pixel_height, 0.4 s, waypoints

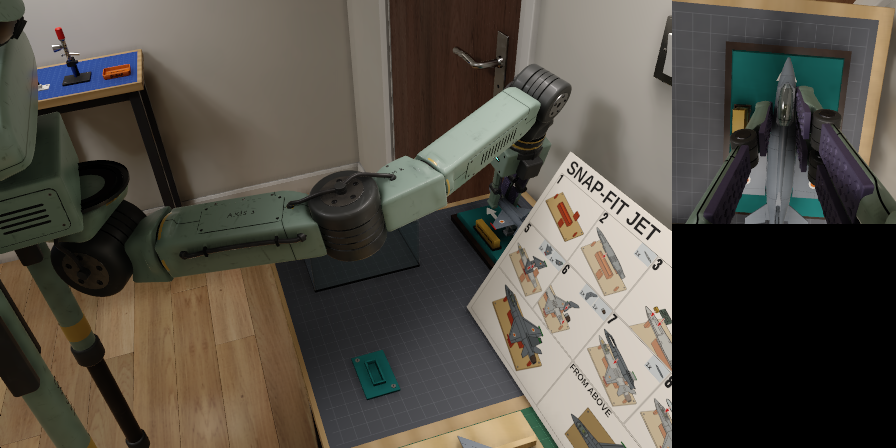R 249 635 899, -10 96 28, 94 0 34, 19. Base. Camera 715, -6 60 80, 100 9 0

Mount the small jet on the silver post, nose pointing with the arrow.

R501197078500500500494 B500500500
